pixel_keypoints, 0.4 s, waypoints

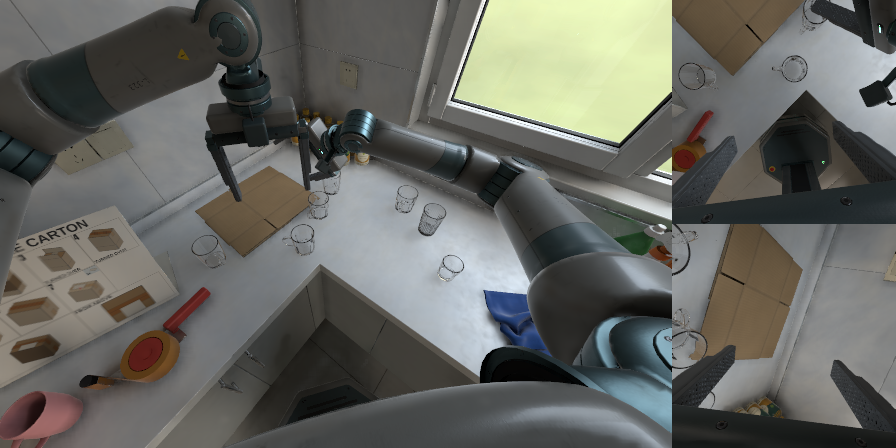R -122 -189 711, -65 3 76, -57 -68 -46, 128. L -129 -73 491, 0 64 77, 97 -18 16, 128. Base. Head -14 50. Camera 703, 0 -64 -77

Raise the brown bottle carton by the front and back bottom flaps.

R500399513506462473473412590 L423368509474439502402461502 B500500500
